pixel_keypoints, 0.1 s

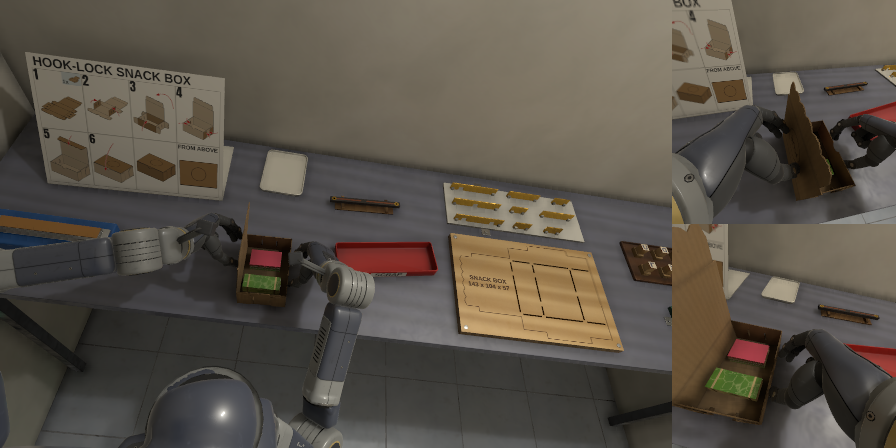R -91 105 939, -59 42 69, 16 -78 61, 49, tips 15 15 124, 24 79 126, 6 79 125, -9 40 66, -21 39 59. L -212 52 864, 46 50 73, 8 80 -60, 50, tips 15 -14 125, 24 -79 126, 6 -80 125, -10 -41 66, -21 -39 60. Base. Camera 884, 15 -56 -82

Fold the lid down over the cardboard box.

R489538500456589498462547502t500500500i500500500m500500500r500500500l500501500 L365494504404559504405517503t500500500i500500500m500500500r500500500l500500500 B500500500
